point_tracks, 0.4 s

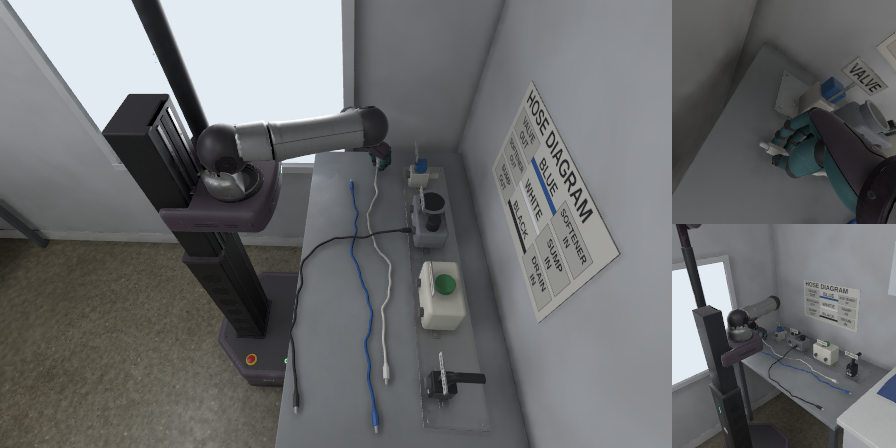R 168 -234 1340, 3 58 81, 97 18 -17, 9, tips 15 31 125, 28 54 125, 3 55 125, -12 53 123, -27 52 110. Base. Camera 975, -4 -60 -80
0: (380.6, 138.5, 1.242)
1: (374.6, 162.1, 1.342)
2: (382.0, 163.2, 1.337)
3: (0.015, 0.031, 0.125)
4: (0.028, 0.054, 0.125)
5: (0.003, 0.055, 0.125)
6: (-0.012, 0.053, 0.123)
7: (-0.027, 0.052, 0.110)
base: (0.000, 0.000, 0.000)

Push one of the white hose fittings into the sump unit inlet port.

0: (379.4, 145.6, 1.199)
1: (375.0, 169.3, 1.299)
2: (379.7, 171.2, 1.292)
3: (0.020, 0.072, 0.106)
4: (0.020, 0.037, 0.117)
5: (0.004, 0.043, 0.120)
6: (-0.012, 0.046, 0.119)
7: (-0.027, 0.051, 0.110)
